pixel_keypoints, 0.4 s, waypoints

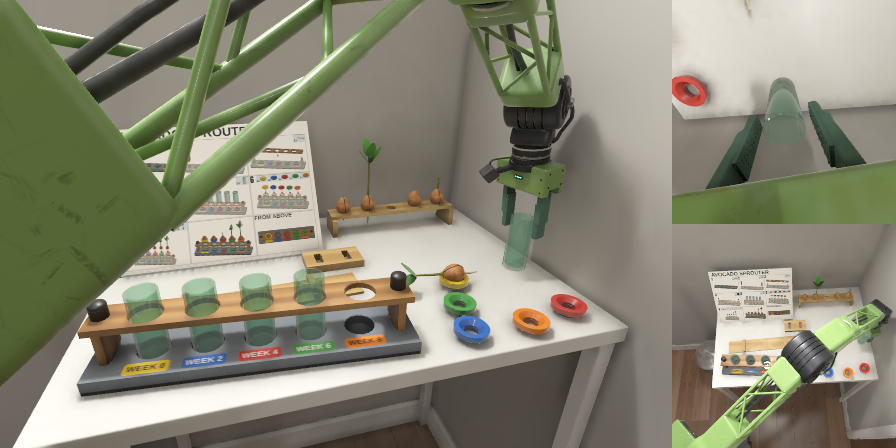R 367 9 764, 10 89 43, -41 -36 84, 61. Base. Camera 402, -1 -92 -40

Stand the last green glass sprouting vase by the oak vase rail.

R690418499694512516672497483
